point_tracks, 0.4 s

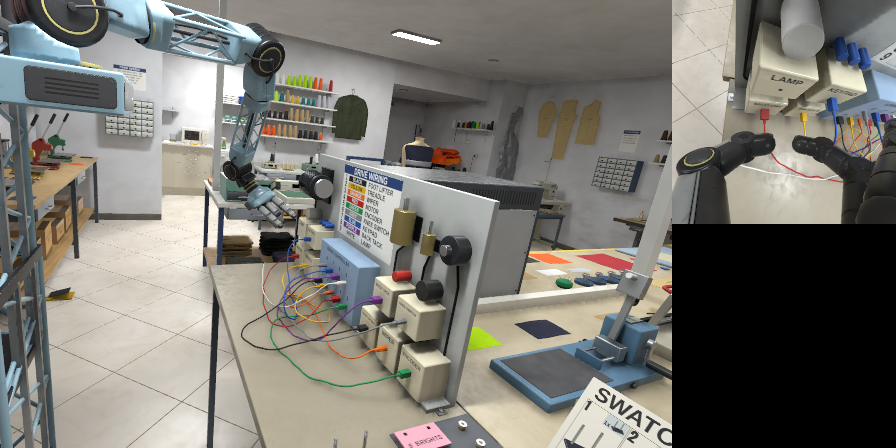R -213 10 1477, 58 80 13, 35 -11 -93, 19, tips 0 -23 158, 30 125 157, 0 20 160, -30 125 157. Base. Camera 565, 11 -96 -24
0: (261.7, 200.4, 1.461)
1: (279.3, 225.9, 1.495)
2: (281.5, 224.9, 1.458)
3: (0.000, -0.023, 0.158)
4: (0.030, 0.125, 0.157)
5: (0.000, 0.020, 0.160)
6: (-0.030, 0.125, 0.157)
base: (0.000, 0.000, 0.000)

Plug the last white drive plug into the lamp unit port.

0: (242.5, 191.2, 1.408)
1: (259.7, 217.0, 1.463)
2: (264.2, 216.1, 1.431)
3: (0.000, -0.023, 0.159)
4: (0.030, 0.124, 0.157)
5: (0.000, 0.021, 0.161)
base: (0.000, 0.000, -0.001)
